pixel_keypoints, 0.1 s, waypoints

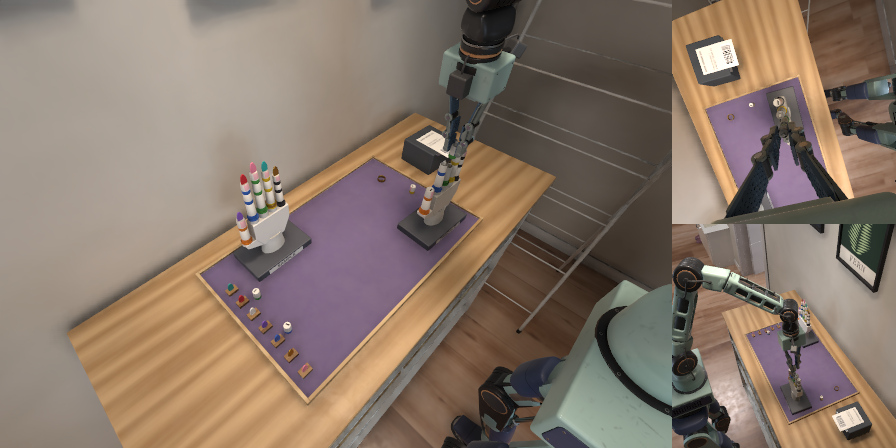R 242 -163 676, 8 60 80, 67 56 -49, 15. Base. Camera 658, 0 -66 -75

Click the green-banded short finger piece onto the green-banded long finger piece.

R631300507613377501621383512 B500500500
